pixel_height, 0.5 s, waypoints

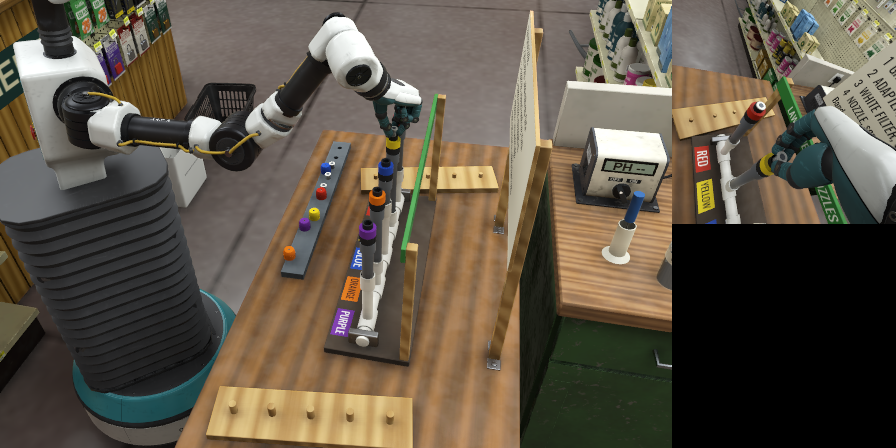R 91 609 986, 2 100 8, 80 -7 60, 5, tips 15 38 125, 24 58 126, 6 57 126, -10 41 61, -21 41 55. Base. Camera 906, -2 65 76, 100 3 0

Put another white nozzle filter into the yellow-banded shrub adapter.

R392128297500500500506t500496500i499503500m500504500r500500500l500500500 B500500500
